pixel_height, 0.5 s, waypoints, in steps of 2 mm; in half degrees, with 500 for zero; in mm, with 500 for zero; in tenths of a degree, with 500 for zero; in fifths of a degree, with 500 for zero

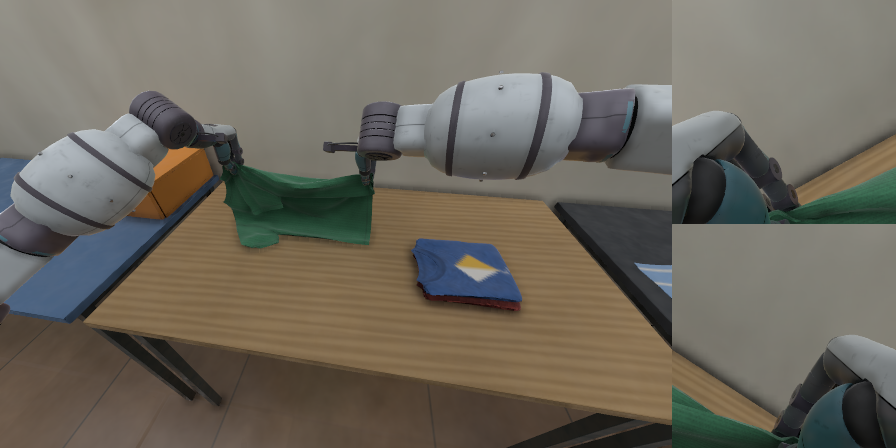R 82 338 612, 3 96 27, 12 -27 95, 0, tips 19 47 153, 28 63 155, 5 62 154. L -299 334 664, 3 96 27, -7 27 -96, 0, tips 19 -47 153, 33 -63 155, 5 -63 154. Base. Head 8 40. Camera 1338, 0 64 77, 100 0 0

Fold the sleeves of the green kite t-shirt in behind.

R364182494507500499500t505529488i501480491m501490495 L232172496507500500500t506471489i496519491m502509495 B500500500
